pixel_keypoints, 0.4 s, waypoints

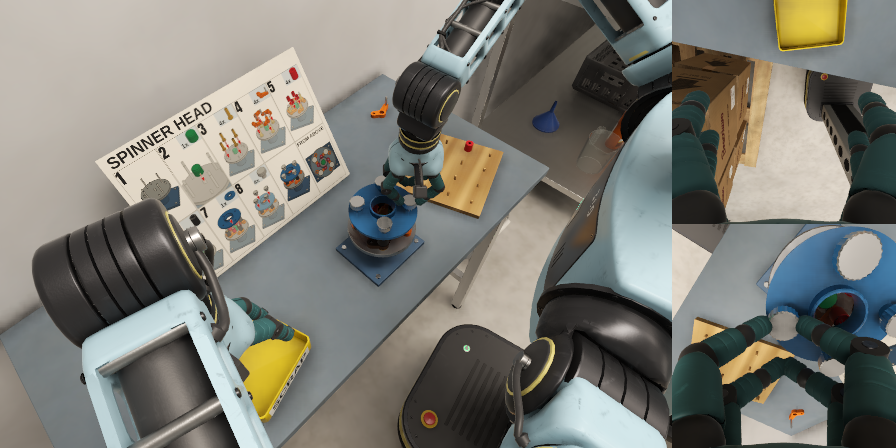R 129 -59 732, 5 49 87, -100 0 6, 16, tips 19 -16 129, 19 16 130, -19 4 126, -19 -5 126. L -106 151 416, 5 56 83, 57 -69 44, 112, tips 19 66 131, 19 -66 131, -19 -66 131, -19 66 131. Base. Camera 739, -5 -56 -82

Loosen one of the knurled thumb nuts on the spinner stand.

R574384497564449502560462484t500536474i500451452m500463463r500536463 L353662501436646501346813500 B500500500
